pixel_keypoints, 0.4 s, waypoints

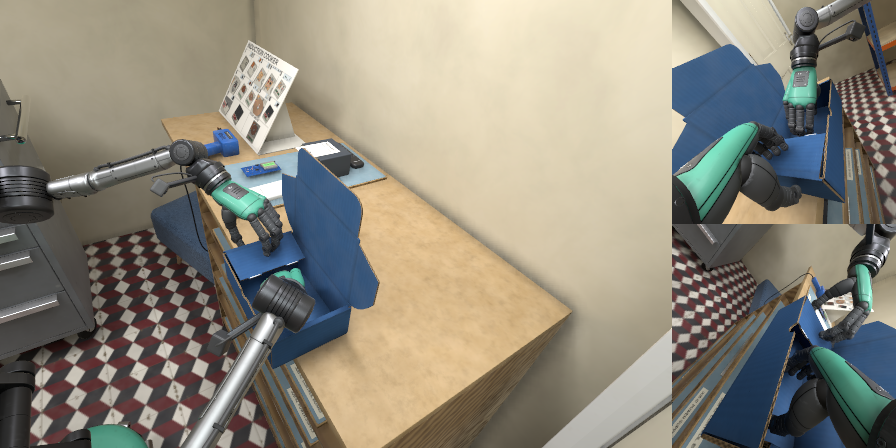R -86 172 665, 23 63 74, -48 -59 65, 67, tips 12 7 124, 19 88 125, 4 89 125, -13 90 122, -27 90 109. L -167 46 721, 16 86 49, -89 -9 45, 54, tips 15 -12 124, 21 -81 126, 4 -81 125, -13 -82 122, -28 -83 109. Base. Camera 1366, 7 -79 -61

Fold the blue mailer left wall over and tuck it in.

R432595513464671508445616513t503499500i502501500m500499500r500500500l500501499 L415460498411527509434544508t500498500i499501500m500502500r500501500l500501500 B500500500
